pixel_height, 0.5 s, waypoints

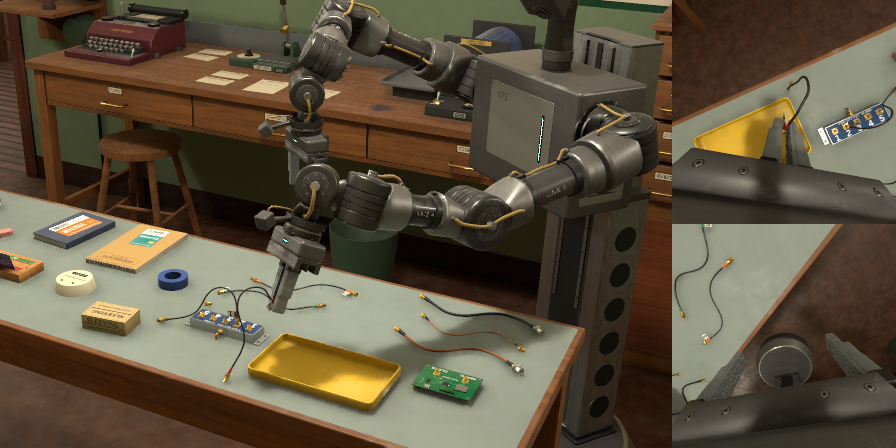R -51 697 1794, 0 100 0, -45 0 90, 110. L -84 729 1341, -31 91 -29, -46 12 88, 7. Camera 849, 1 40 92, 100 -2 0

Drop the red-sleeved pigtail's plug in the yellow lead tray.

R305186152 L293332061514507498493
